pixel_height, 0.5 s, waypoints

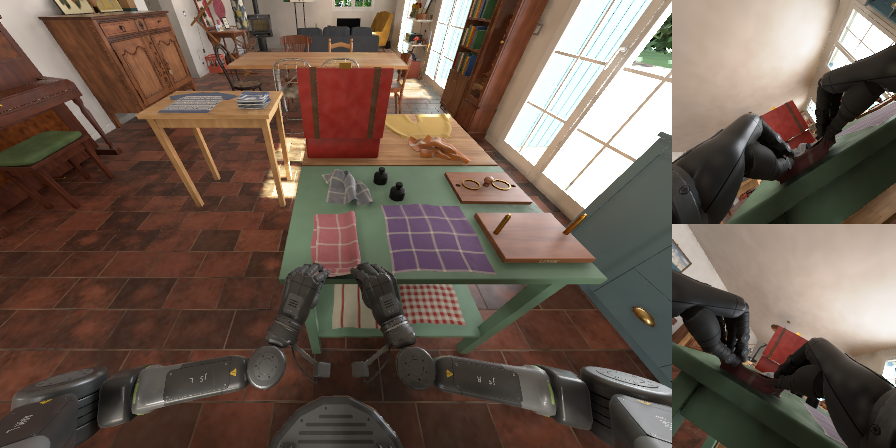R 53 489 307, -35 45 82, -13 -89 43, 0, tips 16 43 126, 22 54 127, 4 52 127, -12 47 122, -28 49 109. L -31 489 306, 36 45 82, -14 89 -43, 0, tips 14 -39 125, 22 -50 126, 4 -50 126, -13 -47 122, -28 -49 110. Base. Head 0 40. Camera 527, 0 71 70, 100 0 0

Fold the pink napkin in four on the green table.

R356270044496500500500t501523491i498487495m501491495r500500500l500500500 L322270043496500500501t502479492i498512495m501506497r500500500l500500500 B500500500
